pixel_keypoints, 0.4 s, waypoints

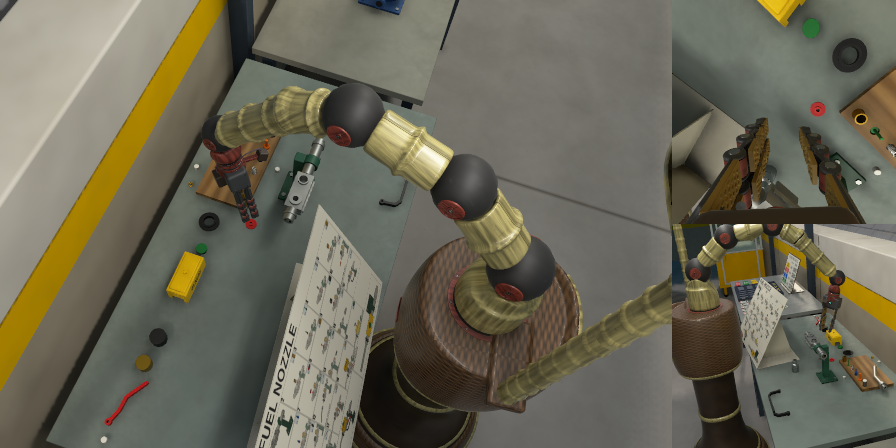R -236 -43 1541, 8 57 82, -46 -71 54, 36. Base. Camera 1556, 9 -45 -89

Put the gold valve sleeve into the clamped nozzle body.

R402410589405456591404431586 B500500500
